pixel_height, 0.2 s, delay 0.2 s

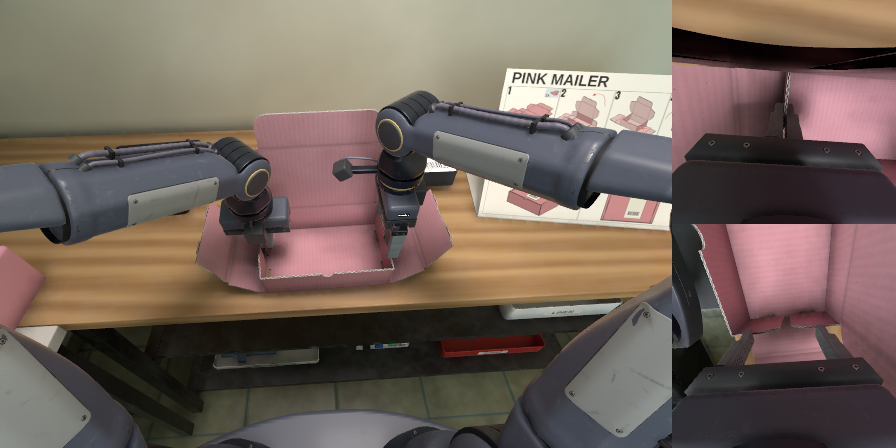R 95 455 386, 0 100 4, -8 -5 100, 90. L -137 503 397, -1 98 21, 100 0 7, 3. Base. Camera 540, 0 75 66, 100 0 0

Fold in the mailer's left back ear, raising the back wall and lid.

R385229071497501500501 L265241033500500500502 B500500500
